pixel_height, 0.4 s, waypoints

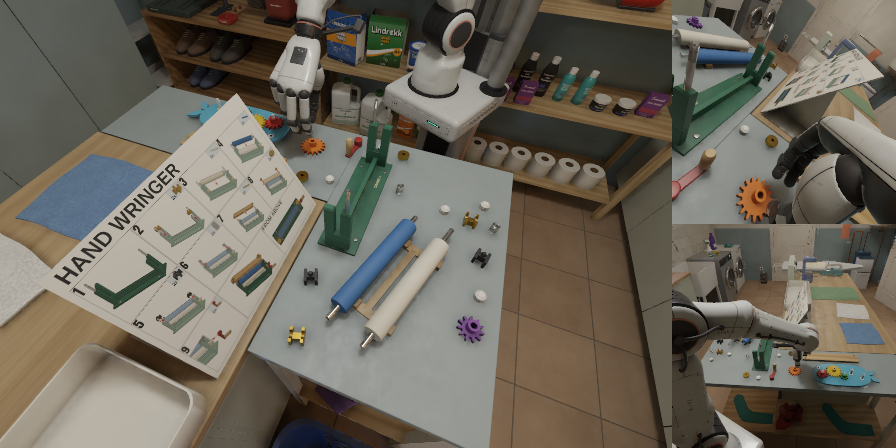R -73 511 706, 0 100 0, -35 0 -94, 28, tips 21 42 176, 33 91 178, 8 91 178, -14 57 93, -30 55 84. Base. Camera 593, 0 81 59, 100 0 0

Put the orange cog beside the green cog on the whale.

R311138031500499500499t500499500i500500500m500501500r500500499l500500500 B500500500
